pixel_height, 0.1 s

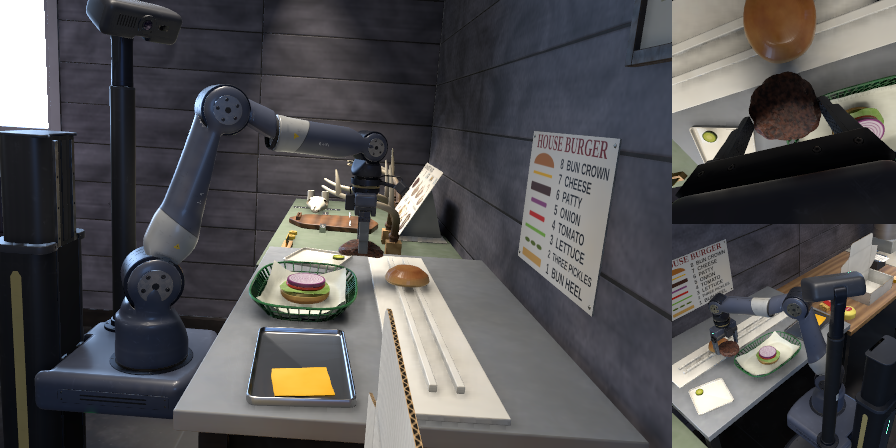R 80 292 1267, 1 100 0, -1 0 -100, 95. Base. Camera 391, 1 19 98, 100 -6 0

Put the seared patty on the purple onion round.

R346245100500500500499 B500500500
